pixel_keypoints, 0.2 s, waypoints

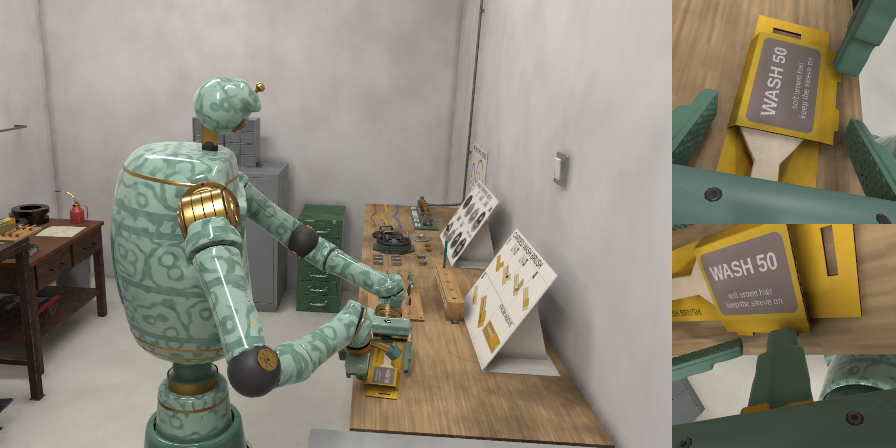R 63 353 1394, 11 71 69, -16 70 -69, 0. L 118 345 1452, -13 81 -57, -99 -6 14, 96. Base. Camera 729, 3 -97 -26

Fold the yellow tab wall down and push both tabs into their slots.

R521679500 L551646492522709492569717492
